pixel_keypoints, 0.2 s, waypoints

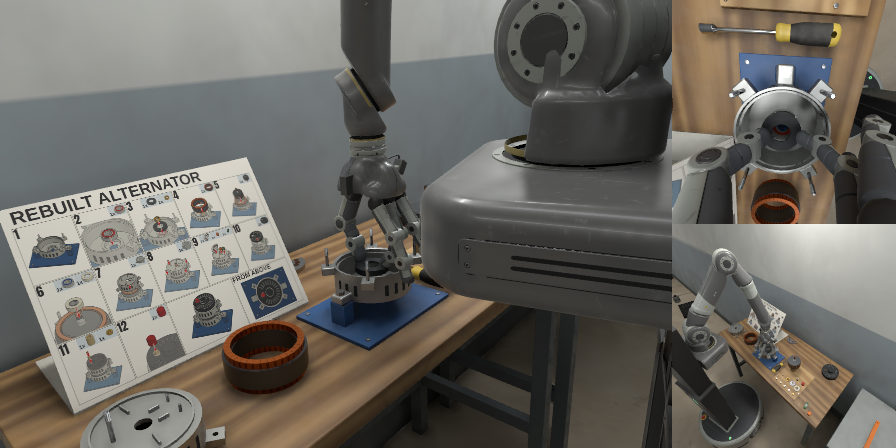R 64 52 892, 7 95 31, 73 17 -67, 34, tips 0 -30 176, 30 108 170, 0 27 178, -30 95 176. Base. Camera 433, -7 -95 -31

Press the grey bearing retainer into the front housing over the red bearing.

R532444500527540495545546506t500510497i500500499m500484495
